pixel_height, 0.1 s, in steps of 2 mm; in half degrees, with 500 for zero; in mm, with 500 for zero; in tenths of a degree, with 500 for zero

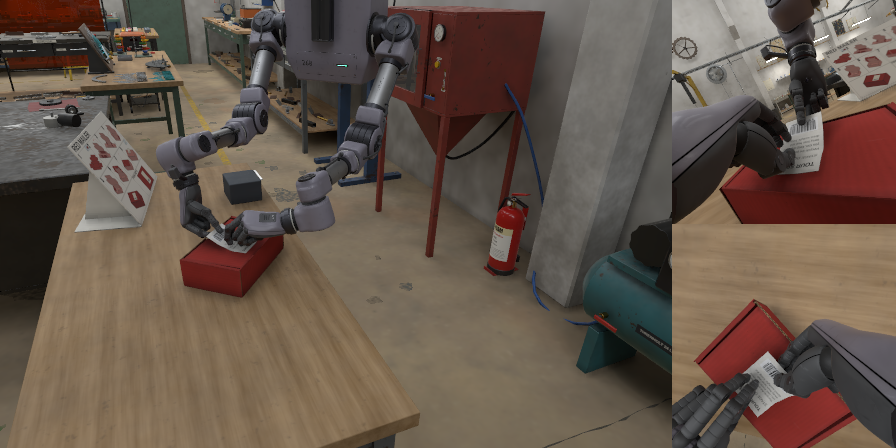R -301 566 1060, 83 52 -23, -55 83 -11, 0, tips 15 39 124, 21 53 125, 5 49 125, -12 42 58, -28 39 52. L -239 576 1029, -60 79 13, 80 58 18, 13, tips 18 -39 121, 22 -66 125, 5 -67 125, -11 -40 66, -27 -38 60. Base. Camera 1447, 1 45 89, 100 -1 0

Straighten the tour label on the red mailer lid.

R216231440500500500500t501507498i500497499m500496498r500499501l500500500 L238243432500500500522t494523504i500499500m500500500r500500501l500500501 B500500500
